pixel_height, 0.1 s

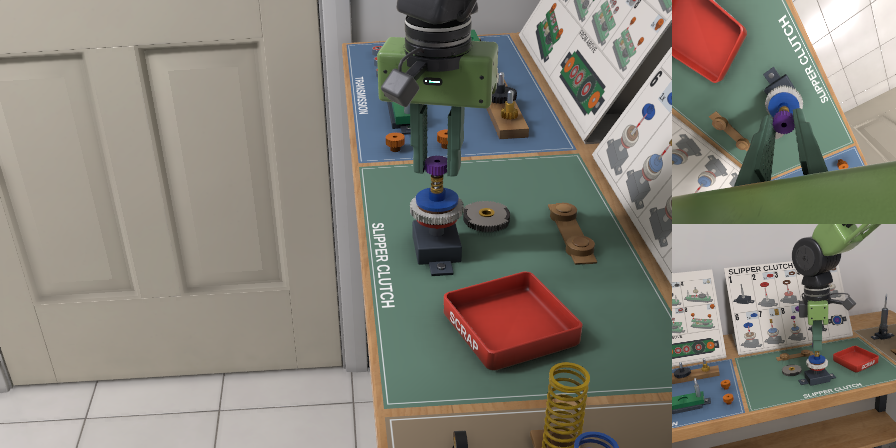R 83 436 791, 0 100 0, -96 0 29, 24. Camera 534, -3 53 85, 100 6 0

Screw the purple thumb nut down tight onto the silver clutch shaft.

R436173096500541500488
